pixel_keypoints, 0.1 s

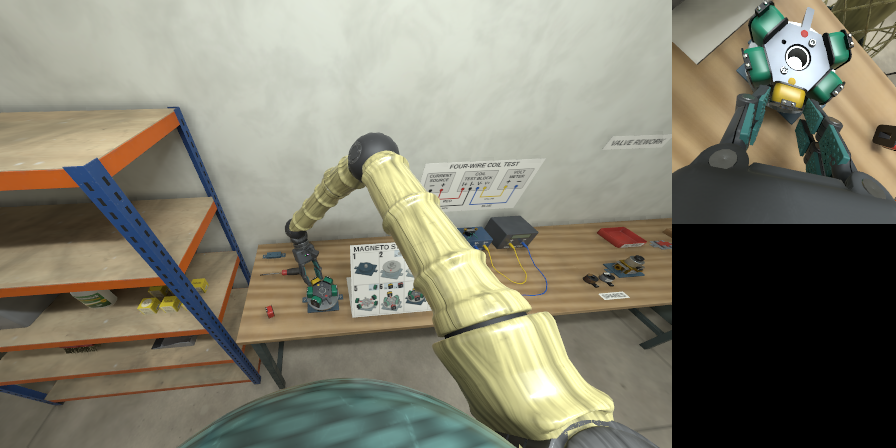R -100 229 961, 26 92 30, -82 37 -43, 46. Base. Camera 879, 0 -75 -66

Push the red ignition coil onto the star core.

R467536485481569486468579485 B500500500
